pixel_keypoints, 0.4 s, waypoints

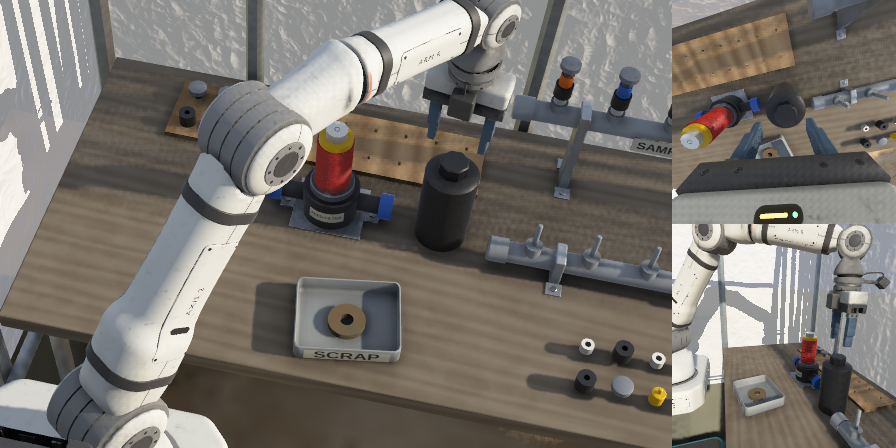R 170 -122 1552, -6 62 79, 94 31 -17, 62. Camera 1354, 6 -61 -79

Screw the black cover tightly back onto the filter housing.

R634287508593371505650386509
